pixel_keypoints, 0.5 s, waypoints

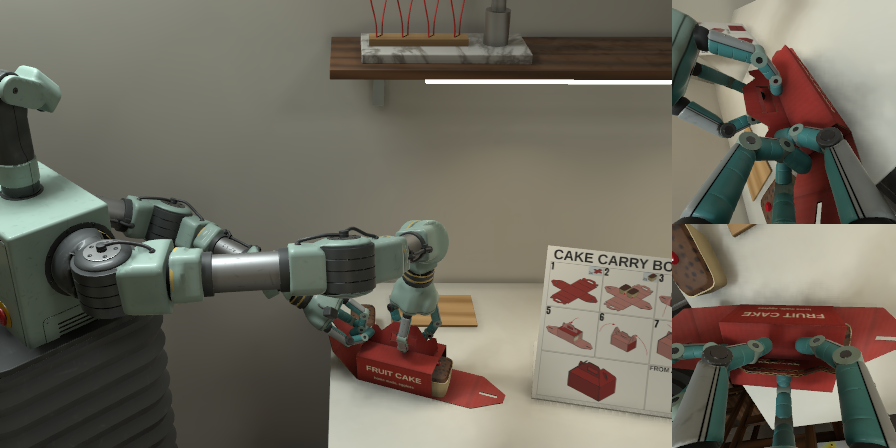R 145 227 1695, -6 82 56, 61 48 -63, 33, tips 0 -24 146, 21 12 146, -22 13 147. L 73 222 1702, 84 52 16, -37 77 -52, 10, tips 0 -3 134, -17 10 108, -14 -8 151. Base. Camera 1102, 0 -88 -48

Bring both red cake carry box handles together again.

R578601501561658502581683500t500500500i501501501m495503503 L485618500531677498538648503t500523503i500500501m492497496 B499500500
